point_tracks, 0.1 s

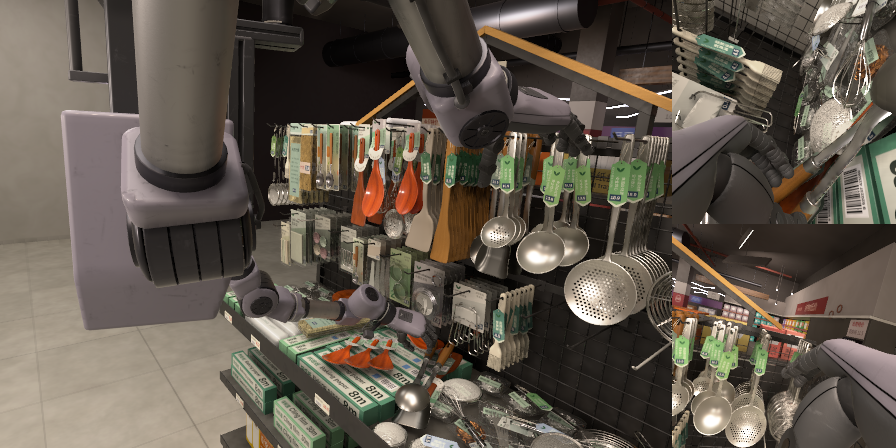R 254 -89 581, 28 66 70, 88 -47 9, 96, tips 15 -12 123, 26 105 124, 5 106 125, -16 106 122, -40 102 103. L 241 357 1220, 37 77 53, -89 13 43, 34, tips 15 -22 124, 23 -71 125, 5 -71 125, -13 -72 122, -33 -72 109. Base. Camera 709, 5 -98 -21
0: (522.5, 80.1, 0.498)
1: (484.1, 177.9, 0.576)
2: (555.0, 139.5, 0.587)
3: (0.015, -0.012, 0.123)
4: (0.026, 0.105, 0.124)
5: (0.005, 0.106, 0.125)
6: (-0.016, 0.106, 0.122)
7: (-0.040, 0.102, 0.103)
10: (407.2, 320.1, 1.157)
11: (409.8, 347.0, 1.232)
12: (428.0, 347.0, 1.208)
13: (0.015, -0.022, 0.124)
14: (0.023, -0.071, 0.125)
15: (0.005, -0.071, 0.125)
16: (-0.013, -0.072, 0.122)
17: (-0.033, -0.072, 0.109)
base: (0.000, 0.000, 0.000)

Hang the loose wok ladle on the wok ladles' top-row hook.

0: (522.5, 80.2, 0.498)
1: (484.1, 177.9, 0.576)
2: (555.0, 139.5, 0.587)
10: (407.9, 320.7, 1.160)
11: (410.4, 347.5, 1.235)
12: (428.6, 347.5, 1.211)
14: (0.023, -0.070, 0.126)
15: (0.005, -0.072, 0.125)
16: (-0.013, -0.071, 0.122)
